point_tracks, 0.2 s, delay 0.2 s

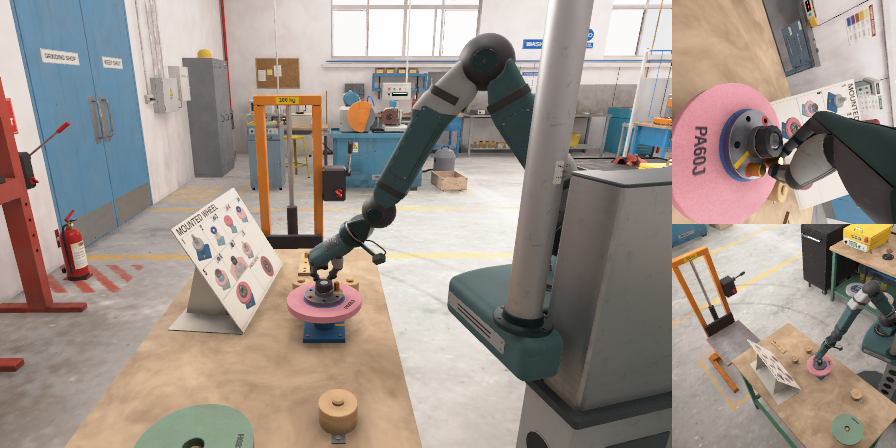R -31 135 1043, -7 71 70, -99 5 -15, 2, tips 16 35 124, 16 58 126, 7 45 63. Base. Camera 572, 0 -95 -31
0: (325.3, 244.7, 0.960)
1: (326.9, 277.3, 1.045)
2: (318.2, 277.9, 1.042)
3: (0.016, 0.035, 0.124)
4: (0.016, 0.058, 0.126)
5: (0.007, 0.045, 0.063)
base: (0.000, 0.000, 0.000)

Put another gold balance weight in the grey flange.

0: (325.3, 245.7, 0.960)
1: (328.4, 278.0, 1.046)
2: (316.8, 278.8, 1.042)
3: (0.015, 0.030, 0.124)
4: (0.015, 0.062, 0.126)
